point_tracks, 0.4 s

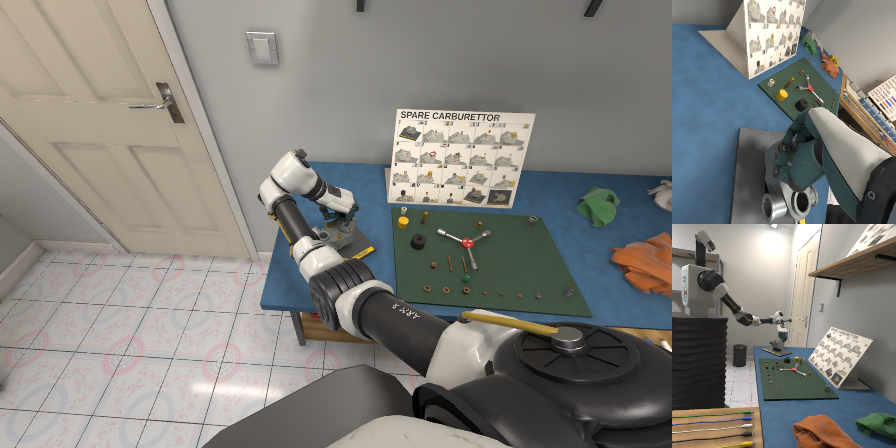R 11 -16 798, 4 65 76, 99 -12 5, 6, tips 17 32 107, 18 63 108, 7 43 74, -10 40 66, -21 39 59. Base. Head -26 49. Camera 694, 0 -65 -76
0: (337.5, 185.8, 0.706)
1: (334.3, 217.9, 0.797)
2: (343.4, 216.8, 0.798)
3: (0.017, 0.032, 0.107)
4: (0.018, 0.063, 0.108)
5: (0.007, 0.043, 0.074)
6: (-0.010, 0.040, 0.066)
7: (-0.021, 0.039, 0.059)
base: (0.000, 0.000, 0.000)
head: (-0.448, 0.851)

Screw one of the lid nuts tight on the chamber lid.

0: (338.3, 186.3, 0.704)
1: (335.7, 219.2, 0.792)
2: (343.3, 214.9, 0.802)
3: (0.017, 0.031, 0.107)
head: (-0.446, 0.851)
